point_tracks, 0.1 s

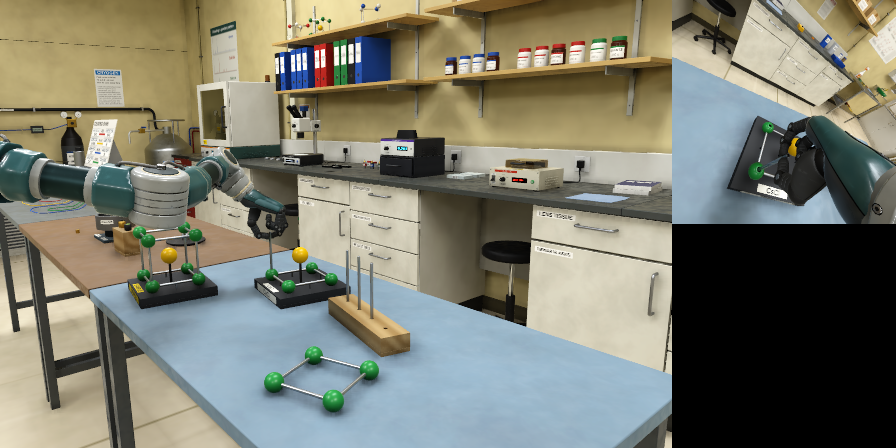R -158 41 1303, 8 97 22, 95 -14 27, 0, tips 18 37 106, 23 53 108, 6 45 63, -10 43 56, -22 42 51. Base. Camera 421, -2 -98 -20
0: (265.4, 191.5, 1.277)
1: (266.6, 240.2, 1.300)
2: (274.6, 239.0, 1.305)
3: (0.018, 0.037, 0.106)
4: (0.023, 0.053, 0.108)
5: (0.006, 0.045, 0.063)
6: (-0.010, 0.043, 0.056)
7: (-0.022, 0.042, 0.051)
base: (0.000, 0.000, 0.000)

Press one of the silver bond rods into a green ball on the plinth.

0: (265.5, 190.6, 1.276)
1: (266.8, 239.3, 1.299)
2: (274.9, 238.1, 1.305)
3: (0.019, 0.042, 0.104)
4: (0.021, 0.047, 0.104)
6: (-0.010, 0.042, 0.056)
7: (-0.021, 0.042, 0.051)
